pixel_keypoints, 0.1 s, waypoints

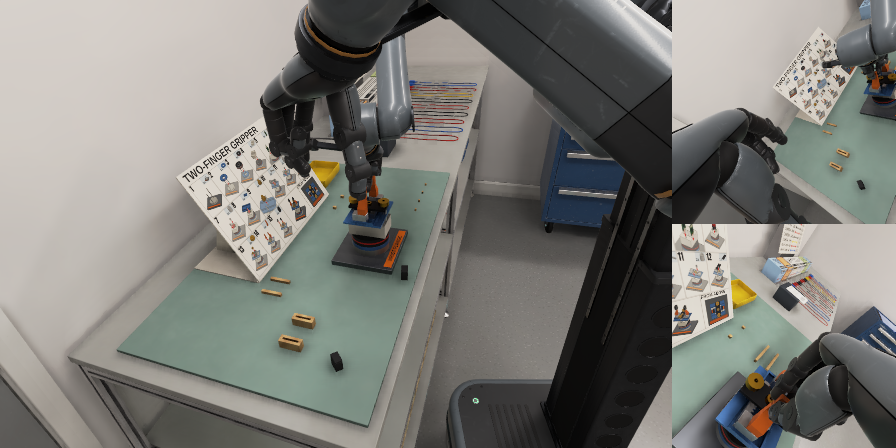R 57 -81 933, 7 79 60, 23 -60 77, 2, tips 17 36 123, 24 55 125, 6 54 124, -14 43 56. L -13 -57 443, 9 82 56, 65 38 -66, 72, tips 17 4 123, 29 -101 124, 6 -68 118, -13 -40 67. Base. Camera 660, -9 -83 -55

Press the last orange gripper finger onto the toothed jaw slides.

R523370499524447502525441497t504521492i499483492m500494497r500500500 L474237499525443479456395516t500509499i500494499m500460506r500500500 B500500500
